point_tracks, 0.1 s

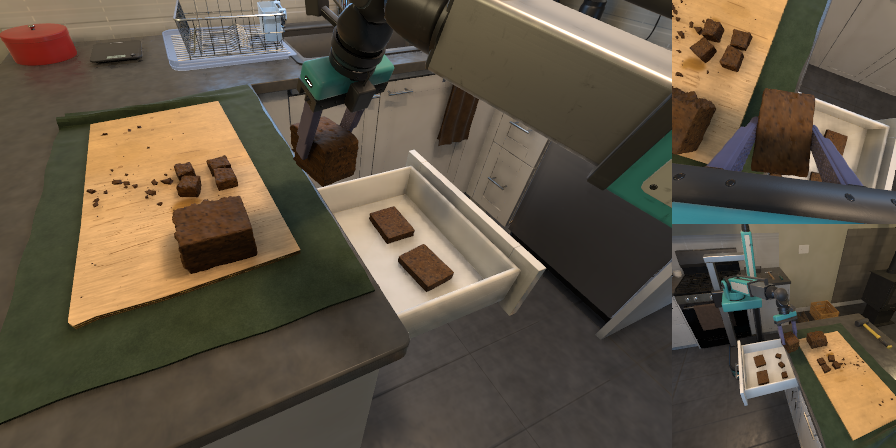R -22 -142 603, -26 44 86, 81 -39 45, 73. Camera 601, 2 -73 -68
0: (341.3, 88.9, 0.500)
1: (299.7, 149.8, 0.583)
2: (343.3, 134.7, 0.624)

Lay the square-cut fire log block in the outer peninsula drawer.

0: (369.5, 97.7, 0.528)
1: (328.4, 152.2, 0.617)
2: (369.4, 140.6, 0.650)
